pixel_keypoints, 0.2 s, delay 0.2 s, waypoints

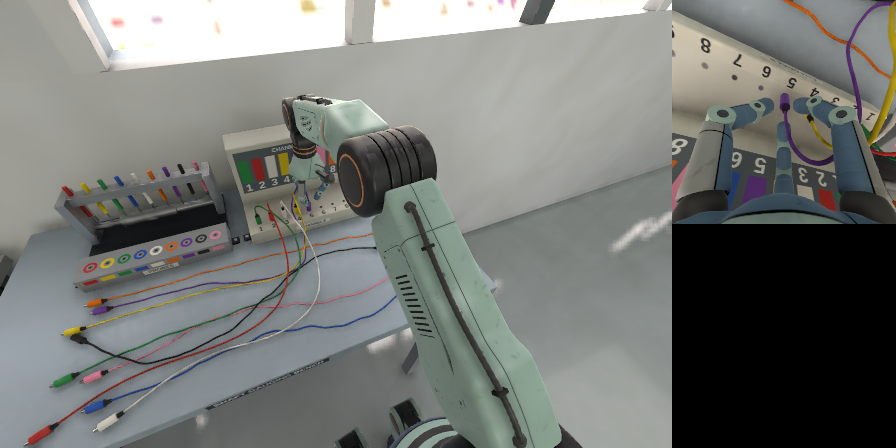R -80 -79 801, -1 68 73, -97 18 -18, 27, tips 0 -22 146, 18 10 146, -18 10 146. Base. Camera 631, 0 -69 -73

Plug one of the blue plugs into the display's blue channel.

R486394462499444467486449472t500500500i501501501m500500500 B500500500
